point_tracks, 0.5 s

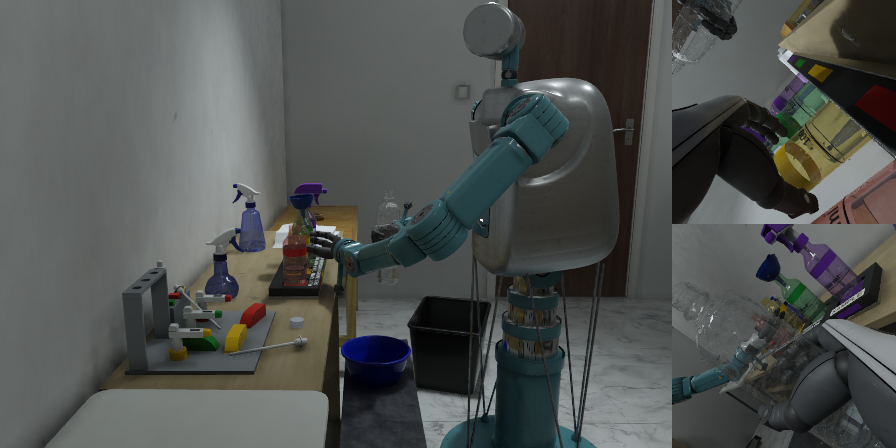R 162 36 1734, 21 13 -97, -98 9 -20, 40, tips 14 16 123, 21 75 125, 4 66 128. L -79 47 1537, -92 -17 36, -39 20 -90, 76, tips 15 -2 125, 21 -92 126, 4 -92 125. Base. Camera 1225, -2 -98 -21
0: (378.6, 229.3, 1.850)
1: (399.7, 234.3, 1.740)
2: (380.4, 236.1, 1.728)
3: (0.014, 0.016, 0.123)
4: (0.021, 0.075, 0.125)
5: (0.004, 0.066, 0.128)
10: (347.3, 249.4, 1.494)
11: (296.6, 245.3, 1.494)
12: (312.4, 237.0, 1.580)
13: (0.015, -0.002, 0.125)
14: (0.021, -0.092, 0.126)
15: (0.004, -0.092, 0.125)
base: (0.000, 0.000, 0.000)

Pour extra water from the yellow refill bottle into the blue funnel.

0: (378.6, 229.1, 1.850)
1: (397.4, 234.4, 1.738)
2: (382.8, 235.8, 1.729)
3: (0.016, 0.040, 0.119)
4: (0.020, 0.066, 0.124)
5: (0.005, 0.047, 0.121)
10: (340.7, 247.7, 1.501)
11: (290.1, 243.8, 1.500)
12: (306.3, 235.5, 1.587)
13: (0.015, -0.001, 0.124)
